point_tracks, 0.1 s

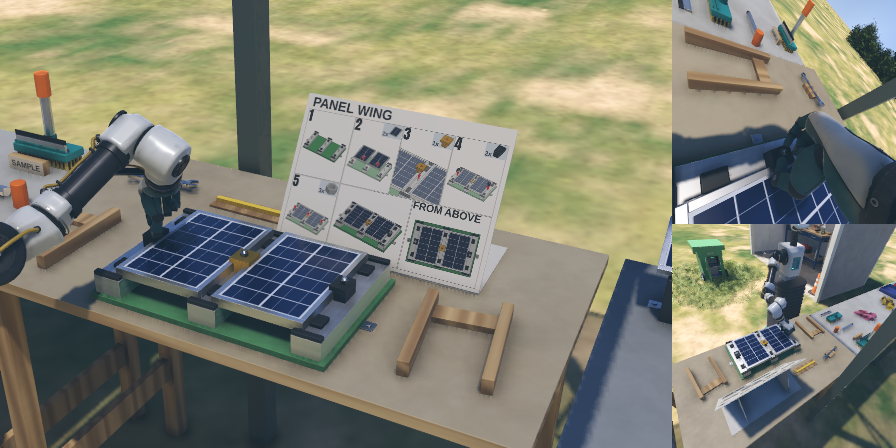R -333 14 1542, -2 88 47, -33 -45 83, 9, tips 18 30 106, 18 65 108, 7 44 74, -10 40 66, -22 39 59. Base. Camera 811, 2 -88 -47
0: (148.3, 171.0, 1.486)
1: (154.9, 234.2, 1.530)
2: (152.4, 227.0, 1.554)
3: (0.018, 0.030, 0.106)
4: (0.018, 0.065, 0.108)
5: (0.007, 0.044, 0.074)
6: (-0.010, 0.040, 0.066)
7: (-0.022, 0.039, 0.059)
base: (0.000, 0.000, 0.000)

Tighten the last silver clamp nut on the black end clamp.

0: (148.5, 174.5, 1.489)
1: (155.7, 237.4, 1.533)
2: (151.7, 230.4, 1.557)
5: (0.007, 0.044, 0.073)
7: (-0.021, 0.039, 0.058)
base: (0.000, 0.000, -0.001)
